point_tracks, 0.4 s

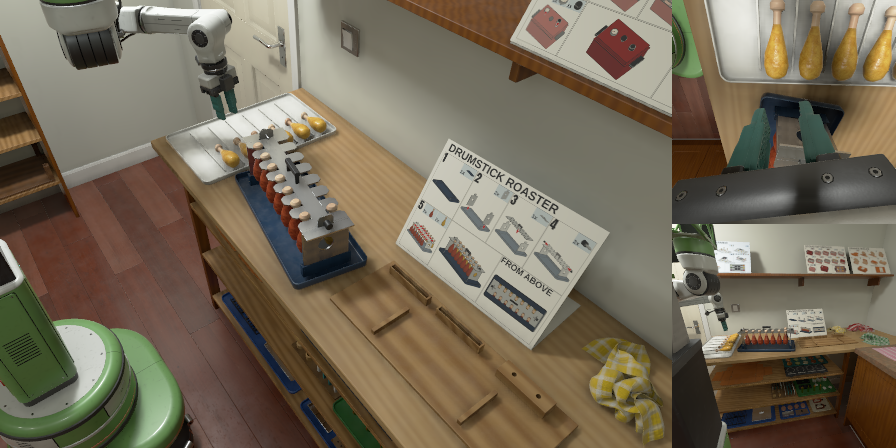R -307 -315 1523, 10 76 64, 65 -54 53, 33. Base. Camera 1905, 0 -73 -68
0: (215.3, 70.5, 1.446)
1: (218.6, 114.8, 1.509)
2: (233.0, 106.8, 1.537)
base: (0.000, 0.000, 0.000)

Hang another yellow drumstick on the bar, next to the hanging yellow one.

0: (212.0, 90.0, 1.534)
1: (210.7, 129.4, 1.603)
2: (226.0, 123.0, 1.628)
base: (0.000, 0.000, 0.001)
